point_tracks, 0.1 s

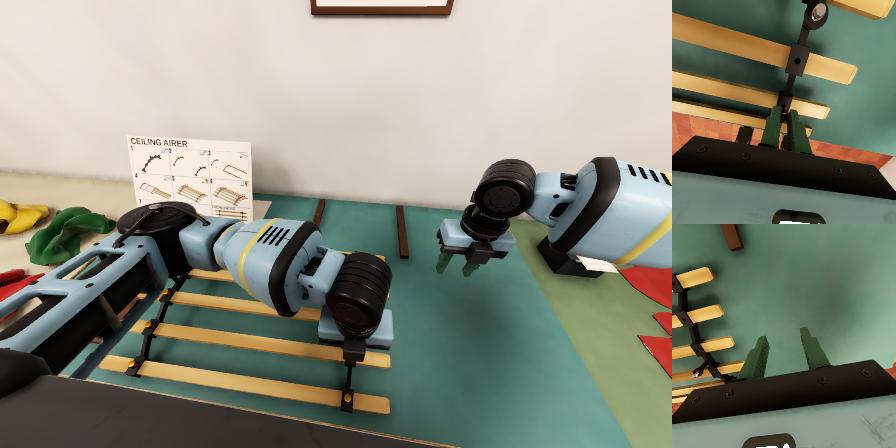R 254 96 482, 0 72 69, 99 9 -9, 44. L 31 234 425, 0 73 68, 99 7 -8, 11. Base. Head 8 44. Camera 562, 0 -72 -69
0: (477.8, 228.4, 0.399)
1: (437.5, 266.0, 0.485)
2: (468.6, 269.4, 0.479)
10: (355.1, 318.6, 0.343)
11: (359.7, 347.4, 0.423)
12: (343.2, 345.5, 0.426)
base: (0.000, 0.000, 0.000)
head: (0.140, 0.767)

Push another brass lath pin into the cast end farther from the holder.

0: (477.6, 228.4, 0.400)
1: (437.5, 266.1, 0.486)
2: (468.7, 269.5, 0.479)
10: (354.7, 320.8, 0.348)
11: (356.4, 348.5, 0.429)
12: (346.0, 347.2, 0.431)
head: (0.142, 0.765)
